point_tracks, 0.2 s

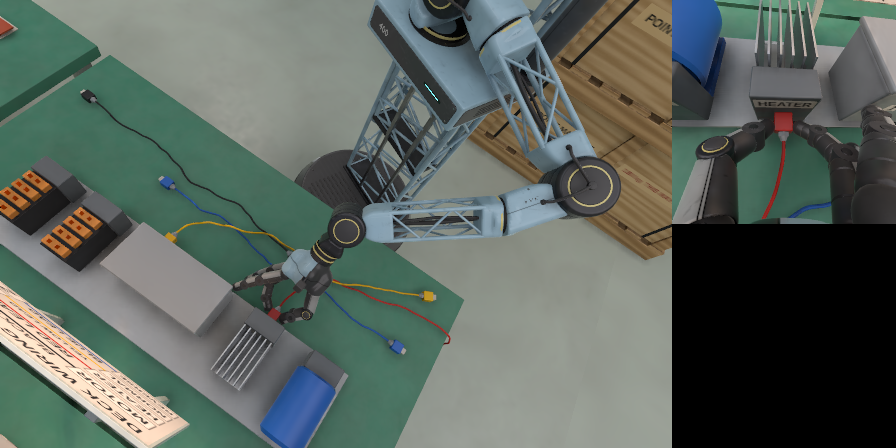R -139 205 899, -59 73 33, -77 -64 3, 23, tips 0 -25 176, 30 107 171, 0 22 178, -30 101 174. Base. Camera 1825, 21 -39 -90
0: (305.4, 273.8, 0.859)
1: (283.9, 314.1, 0.898)
2: (270.0, 302.5, 0.899)
3: (0.000, -0.025, 0.176)
4: (0.030, 0.107, 0.171)
5: (0.000, 0.022, 0.178)
6: (-0.030, 0.101, 0.174)
base: (0.000, 0.000, 0.000)

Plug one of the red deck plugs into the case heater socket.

0: (305.5, 270.7, 0.856)
1: (285.2, 311.5, 0.897)
2: (271.3, 300.8, 0.897)
3: (0.000, -0.024, 0.175)
5: (0.000, 0.021, 0.177)
